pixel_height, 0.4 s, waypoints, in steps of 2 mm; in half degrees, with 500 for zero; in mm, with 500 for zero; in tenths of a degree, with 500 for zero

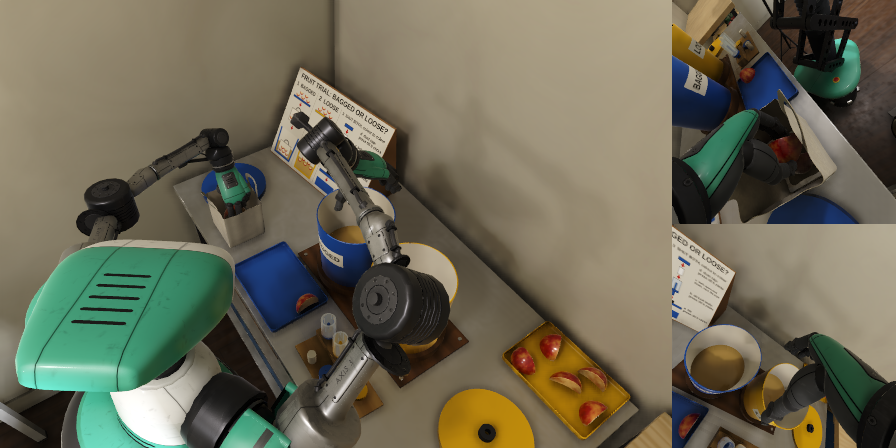R 52 723 709, 1 100 -1, 82 0 57, 96, tips 15 -12 123, 21 106 124, 4 106 125, -13 107 122, -28 104 102. L -302 1037 949, -10 98 14, -51 -17 84, 29, tips 15 -24 124, 24 -67 125, 7 -68 125, -10 -43 56, -22 -42 51. Base. Camera 1898, 0 76 65, 100 0 0

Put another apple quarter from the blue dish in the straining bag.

R362193588t500500500i500500500m500500500r500500500l500500500 L231213424500500500486t502483496i499509498m499509497r500501500l501501501 B500500500
